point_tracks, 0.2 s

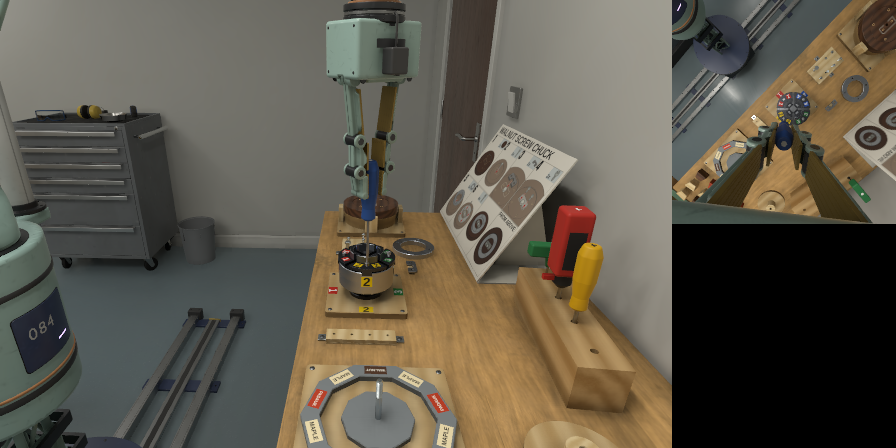R 55 -71 694, 0 93 38, 83 -21 52, 25. Camera 432, 0 -93 -38
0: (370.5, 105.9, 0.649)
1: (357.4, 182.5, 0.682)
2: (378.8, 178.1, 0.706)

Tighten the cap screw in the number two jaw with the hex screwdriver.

0: (370.5, 106.5, 0.649)
1: (362.5, 181.2, 0.692)
2: (374.0, 180.4, 0.696)
